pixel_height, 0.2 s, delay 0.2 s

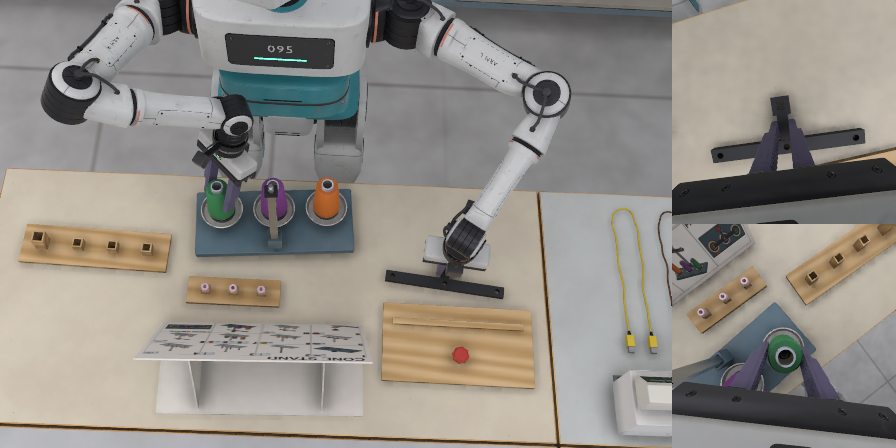R -190 1565 779, -19 97 -18, -68 0 73, 52. L 305 1661 656, 2 99 14, 99 0 -15, 17. Base. Camera 1677, 3 91 42, 100 -4 0

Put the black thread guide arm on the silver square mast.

R218195113500500500516 L446268016500500500492 B500500500
